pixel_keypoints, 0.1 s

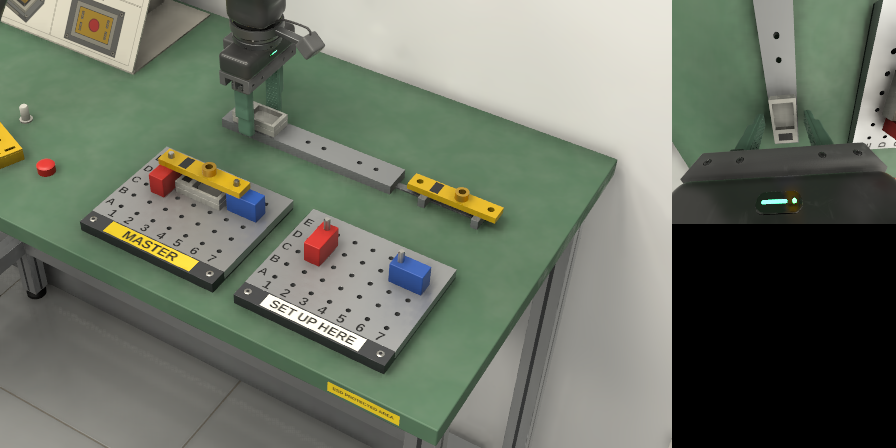R -103 -150 1490, -2 74 68, -52 57 -64, 56. Base. Camera 1836, 2 -73 -68

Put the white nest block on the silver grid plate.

R421222500432322493415347507
